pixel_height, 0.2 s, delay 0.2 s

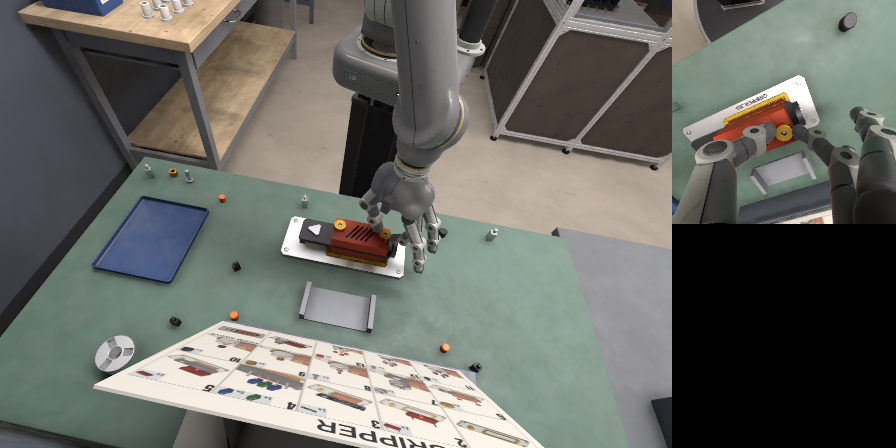R 156 543 391, 0 100 0, 79 0 -61, 20, tips 0 -23 175, 30 95 176, 0 21 178, -30 95 176. Base. Camera 641, 7 80 59, 100 -9 0

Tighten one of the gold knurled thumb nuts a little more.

R386226110500503500512t500494500i500513494m500506499r500514493 B500500500
